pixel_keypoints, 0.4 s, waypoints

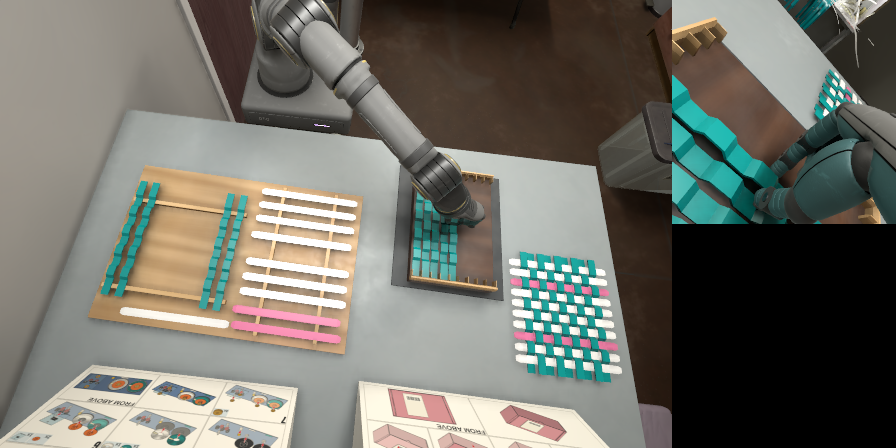R 259 -7 699, -4 33 94, 98 17 -1, 5, tips 13 26 105, 13 51 106, 6 37 60. Base. Camera 690, 5 -33 -94

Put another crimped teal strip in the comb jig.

R642463506613495505621497505t500502499i500498499m500500500 B500500500
